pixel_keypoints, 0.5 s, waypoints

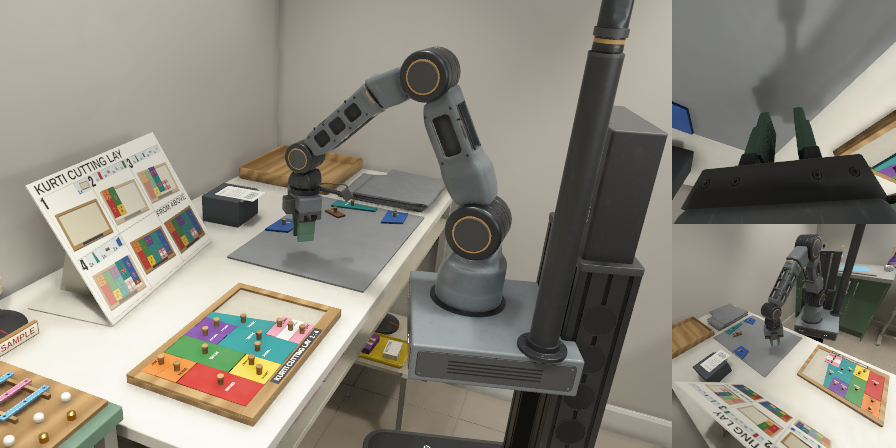R -77 21 1412, -5 92 38, 36 37 -86, 25. Base. Camera 651, 5 -92 -39

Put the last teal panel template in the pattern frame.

R495408621491469616497478619
